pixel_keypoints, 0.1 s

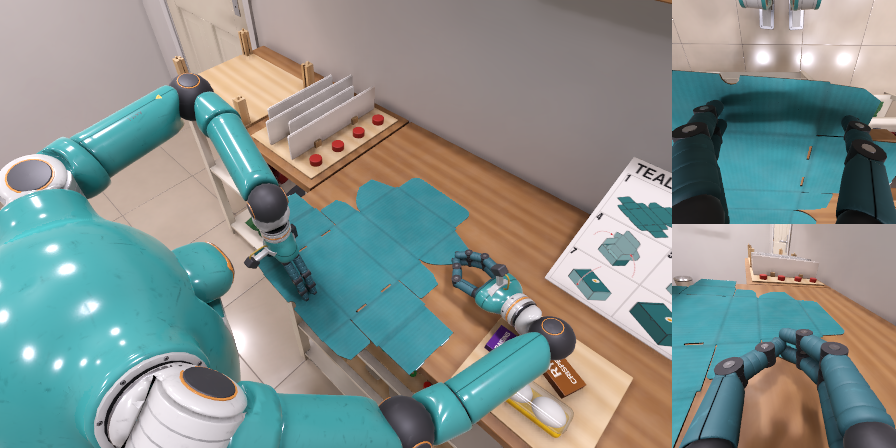R 266 80 859, -43 -49 76, 85 -50 16, 0, tips 0 -6 145, 12 3 146, -12 3 146. L -108 107 909, 6 62 78, -66 -56 50, 126, tips 0 75 146, 12 -74 147, -12 -74 147. Base. Camera 1646, -4 -65 -76

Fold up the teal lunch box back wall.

R663606501618557501626550501t500501499i500499499m500499499 L443529511434545509472605510t500500500i500500499m500501500 B500500500
